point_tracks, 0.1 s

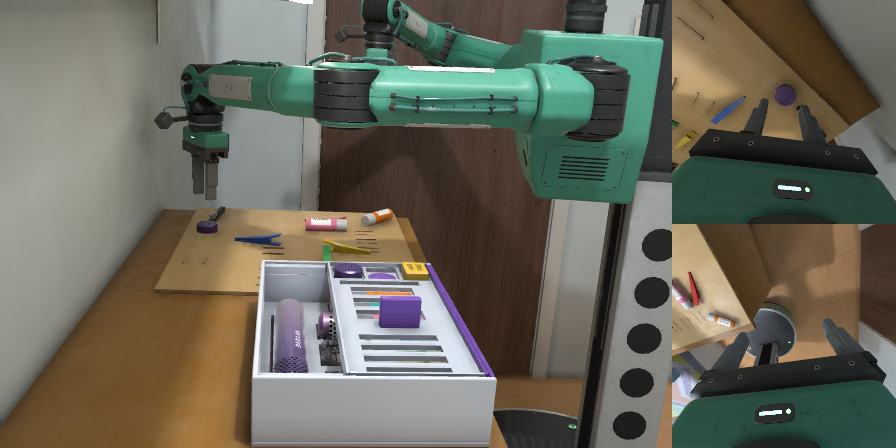R 91 -288 1752, -5 96 28, 12 -27 95, 110. L -257 -65 1465, -5 96 27, -56 -25 79, 46. Base. Camera 448, 5 -96 -28
0: (377.3, 47.4, 1.719)
1: (371.8, 103.2, 1.690)
2: (375.9, 96.9, 1.814)
10: (204.0, 128.8, 1.433)
11: (196.8, 186.4, 1.491)
12: (210.9, 193.5, 1.439)
base: (0.000, 0.000, 0.000)

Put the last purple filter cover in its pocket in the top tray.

0: (377.2, 47.4, 1.719)
1: (371.7, 103.2, 1.691)
2: (375.9, 96.9, 1.815)
10: (204.8, 131.3, 1.436)
11: (197.4, 188.6, 1.494)
12: (211.6, 195.9, 1.442)
